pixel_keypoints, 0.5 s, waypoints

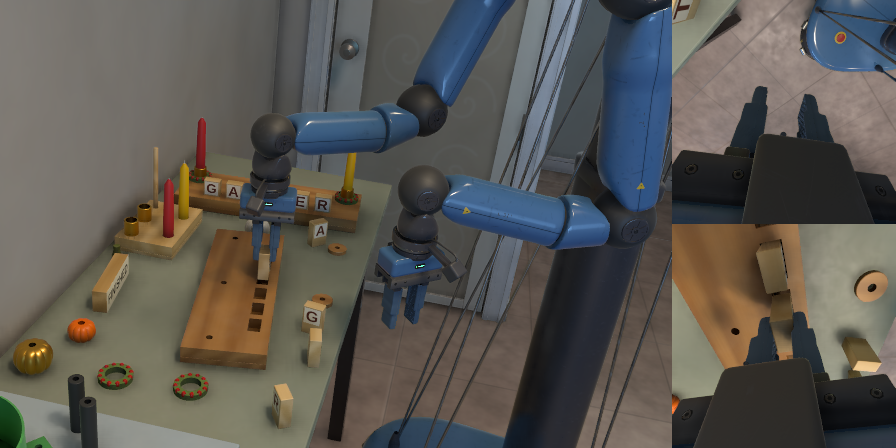R -127 50 1430, -10 88 46, 99 9 4, 19. L 103 147 1273, -11 88 46, 87 -13 47, 33. Base. Camera 803, 11 -88 -46

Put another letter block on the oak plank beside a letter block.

R433463506419550505437553505 L575539500
